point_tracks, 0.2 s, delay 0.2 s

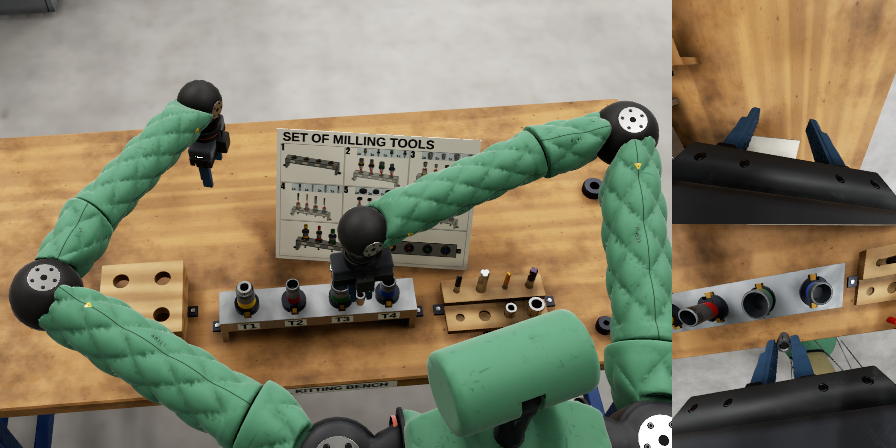R 47 132 1667, 0 58 82, 99 -13 9, 20. L -266 -120 1883, 1 57 82, 18 -81 56, 65. Base. Camera 2426, 0 -57 -82
0: (360.8, 258.3, 1.568)
1: (349.2, 293.7, 1.665)
2: (369.7, 290.9, 1.668)
10: (204.5, 130.9, 1.784)
11: (216.7, 152.3, 1.907)
12: (206.5, 182.9, 1.859)
base: (0.000, 0.000, 0.000)

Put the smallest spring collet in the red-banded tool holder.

0: (308.6, 237.8, 1.562)
1: (304.8, 273.8, 1.660)
2: (315.2, 272.4, 1.662)
